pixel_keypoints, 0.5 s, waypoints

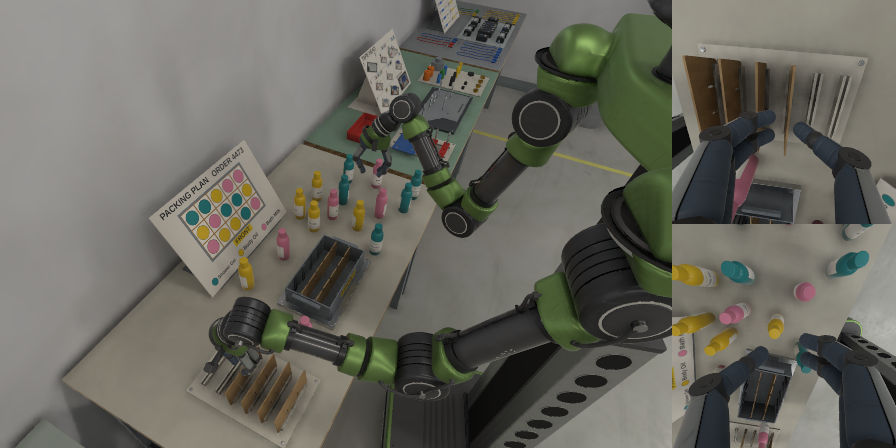R 111 -171 1253, -4 70 71, 99 11 -5, 34, tips 0 -26 145, 12 25 147, -12 25 147. L -224 327 933, 3 73 69, -89 -29 35, 19, tips 0 19 145, 12 -17 147, -12 -17 147. Base. Camera 1018, 4 -70 -71

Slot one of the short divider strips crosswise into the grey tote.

R538369500524416500543419500t500500500i500501500m500501500 L397675531399708529414719527t500500500i500500500m500500500 B500500500
